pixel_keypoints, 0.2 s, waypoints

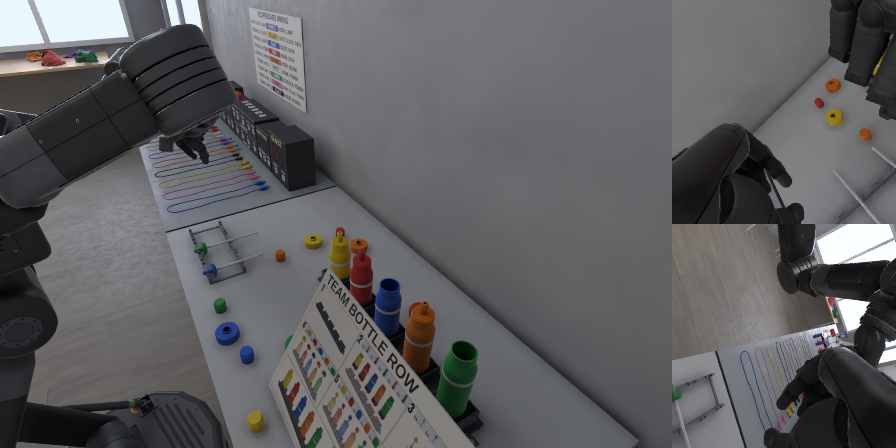R -326 -159 907, 10 50 86, -86 -38 32, 10, tips 15 29 125, 16 65 125, 6 43 74, -10 40 66, -21 39 60. L -386 -214 1017, 1 83 55, -95 19 -26, 8, tips 15 -30 125, 15 -63 126, 6 -43 75, -10 -40 66, -22 -39 59. Base. Camera 732, -1 -83 -56

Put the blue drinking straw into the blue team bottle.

R329387540358438535353432535t500501500i500500500m500500499r500500499l500500498 L344310499350380500361377500t500500500i502501500m500500499r500500499l500500500 B500500500
